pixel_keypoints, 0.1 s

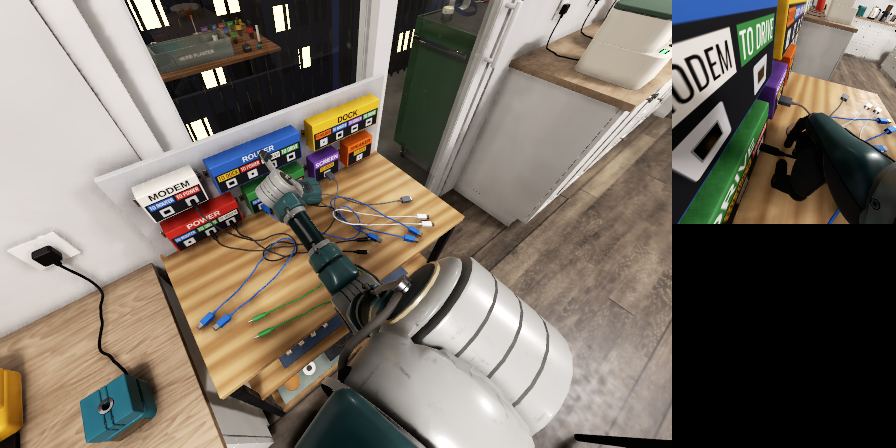R -104 -83 853, -24 27 93, 85 -41 34, 10, tips 18 30 107, 18 65 107, 6 43 74, -10 40 66, -21 39 60. Base. Head -52 52. Camera 672, 0 -62 -79

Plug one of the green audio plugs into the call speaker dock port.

R471434495461461494472455498t500500500i500500500m500500500r500500500l500501499 B500500500
